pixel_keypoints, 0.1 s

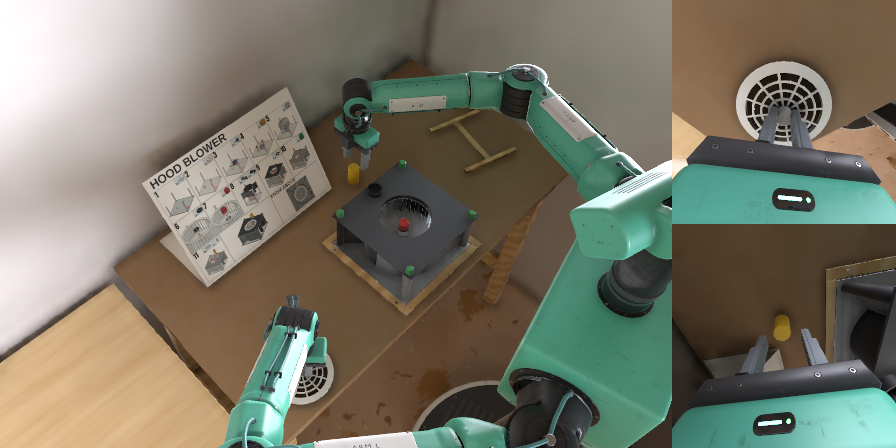R 51 -168 1578, 1 58 81, 71 57 -42, 50. L -75 313 1316, 0 58 81, 100 3 -3, 20. Base. Camera 1277, 0 -58 -81

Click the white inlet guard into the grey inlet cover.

R520353501509391501528413501 L461681500470716500460715500 B500500500
